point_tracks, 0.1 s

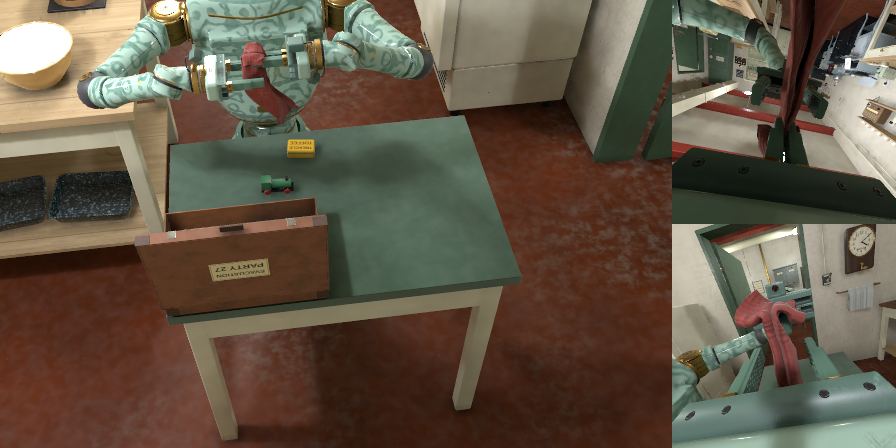R -181 -350 1722, 99 -11 7, 13 76 -63, 56. L -184 -373 1689, -99 11 -6, 12 76 -64, 4. Base. Camera 1542, -2 -64 -77
0: (205.5, 77.4, 1.713)
1: (256.2, 62.3, 1.746)
2: (258.3, 83.1, 1.698)
10: (306.6, 54.6, 1.696)
11: (254.6, 63.1, 1.681)
12: (254.0, 56.6, 1.697)
base: (0.000, 0.000, 0.000)

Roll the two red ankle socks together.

0: (205.5, 77.4, 1.712)
1: (256.2, 62.2, 1.745)
2: (258.3, 83.0, 1.697)
10: (306.5, 54.5, 1.696)
11: (254.5, 62.5, 1.683)
12: (254.0, 57.0, 1.696)
